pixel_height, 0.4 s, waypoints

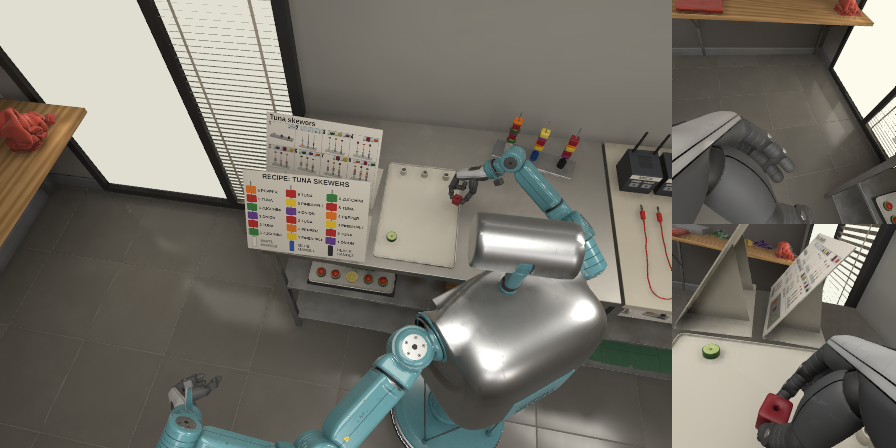R 331 1302 892, -27 89 -37, -82 0 57, 13, tips 15 27 124, 15 64 125, 6 45 63. L -366 1092 257, 41 67 62, 90 -42 -14, 36, tips 15 -21 125, 21 -72 126, 4 -72 125. Base. Camera 1433, -5 85 52, 100 6 0

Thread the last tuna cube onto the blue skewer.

R480179157500535500487t501512497i501489497m500500500 L207379340500500500500t500500500i500499500m501500500 B500500500
